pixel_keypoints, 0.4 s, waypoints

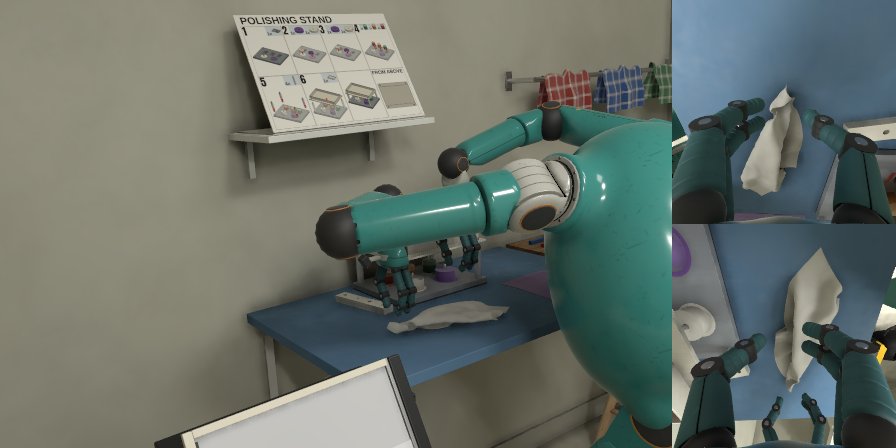R 287 89 1551, 8 98 21, 53 14 -84, 40, tips 0 -29 146, 12 28 147, -12 28 147. L 129 179 1455, 9 97 21, -51 -14 85, 42, tips 0 30 146, 12 -29 147, -12 -29 146. Base. Camera 558, -7 -97 -21

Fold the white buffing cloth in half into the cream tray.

R617481500610551502629558498t500500501i500500500m500500500 L556571506552641509569653505t500502500i500499500m500499500 B500500500
